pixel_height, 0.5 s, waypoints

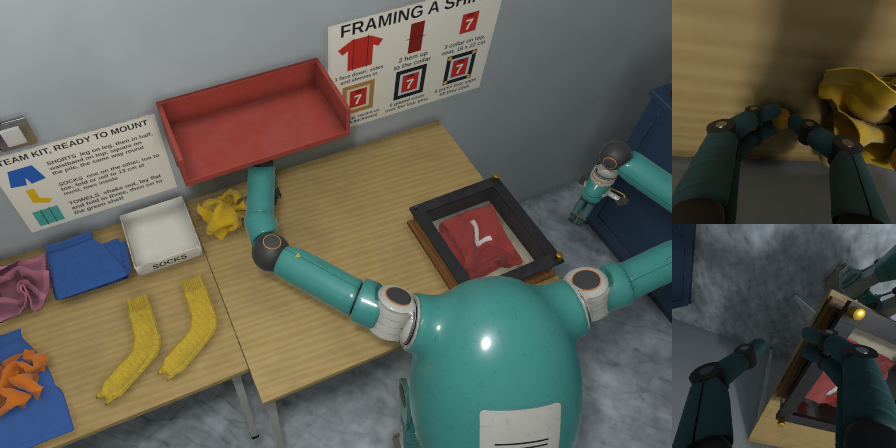R 691 1331 1009, -1 100 -1, -64 -1 -77, 39, tips 0 -29 145, 12 27 146, -12 27 147. L -206 1463 1148, -8 98 18, -92 0 -40, 7, tips 0 12 143, 12 -11 145, -12 -14 146. Base. Camera 1491, 1 81 59, 100 -1 0

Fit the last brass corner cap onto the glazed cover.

R581213160500500500501t500500500i500499500m500500500 L301218048500537500493t500487494i500508496m500513495 B500500500
